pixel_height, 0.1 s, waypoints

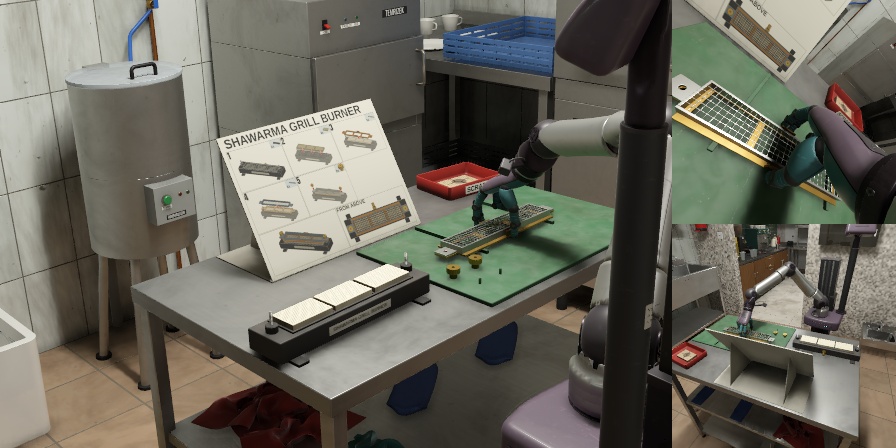R 306 719 1816, 0 100 0, -67 0 74, 75, tips 15 2 124, 23 92 126, 6 92 125, -10 40 66, -21 39 59. Base. Camera 751, -2 36 93, 100 5 0

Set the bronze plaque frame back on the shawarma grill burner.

R496225032500502500480t500509500i500495500m500494500r500499500l500500500 B500500500
